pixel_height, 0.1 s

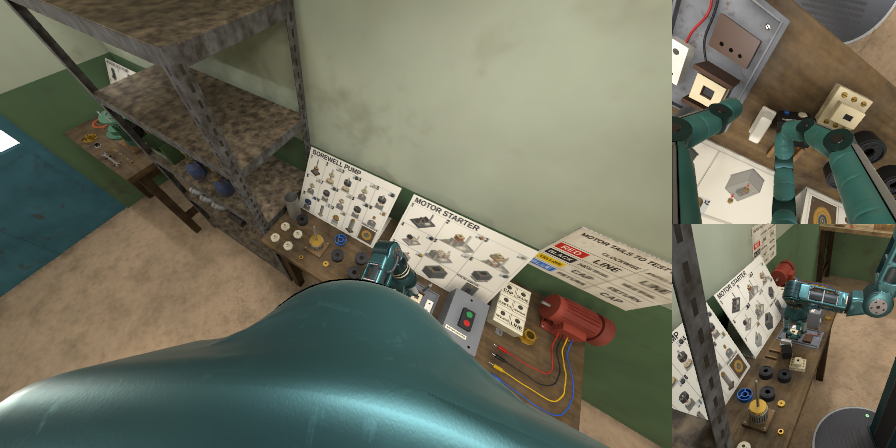R 211 821 229, 2 100 0, -87 1 50, 27, tips 0 -53 153, 6 3 151, -6 3 151. Base. Camera 912, 0 85 52, 100 0 0

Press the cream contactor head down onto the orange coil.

R377284086500493502501t500500500i488493492m512493492 B500500500
